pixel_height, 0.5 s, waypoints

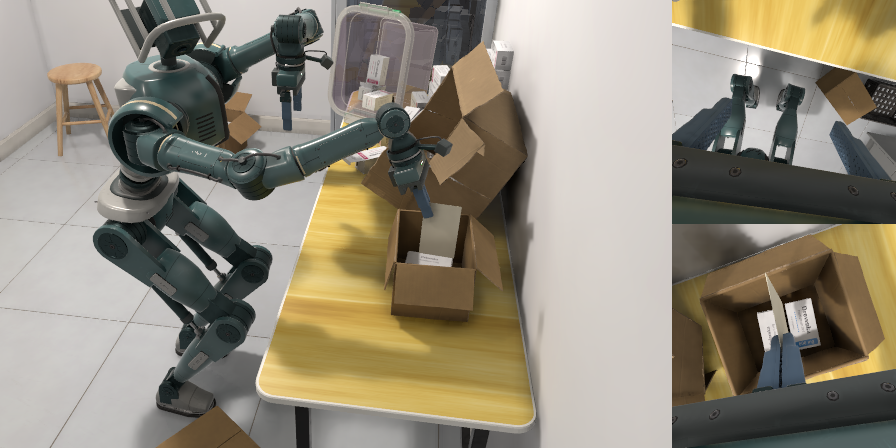R 198 669 1060, 39 91 -15, -25 -5 -97, 0. L -100 594 1376, 0 100 0, -14 0 -99, 110. Camera 873, 1 55 83, 100 -1 0

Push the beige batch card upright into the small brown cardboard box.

R425225163500500499504 L292114279
